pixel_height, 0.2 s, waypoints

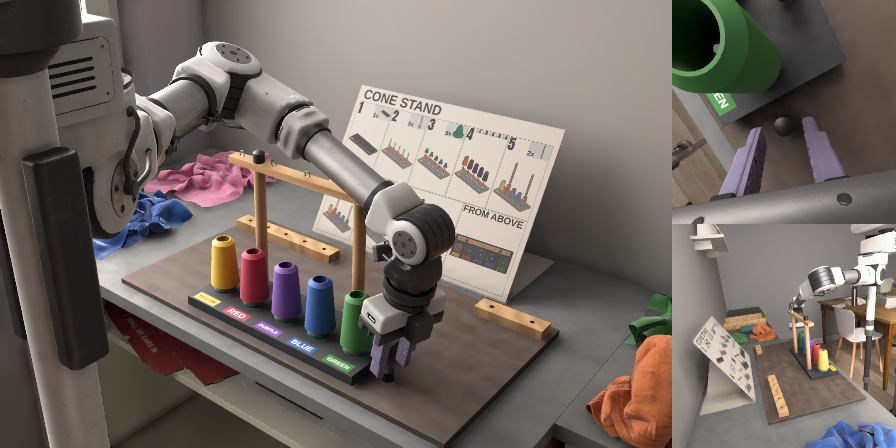R 84 643 902, -12 98 17, 82 0 58, 35. Base. Camera 687, 0 43 90, 100 -1 0

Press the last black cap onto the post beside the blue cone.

R388369029500500500500 B500500500
